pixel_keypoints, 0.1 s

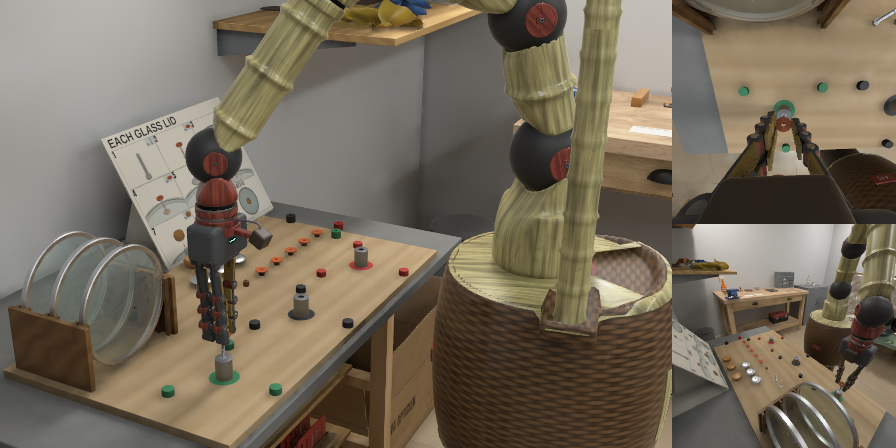R -178 159 1404, 0 93 36, 47 -32 82, 23. Base. Camera 772, 1 -93 -37

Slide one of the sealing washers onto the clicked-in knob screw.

R383548500379660502393645499 B500500500
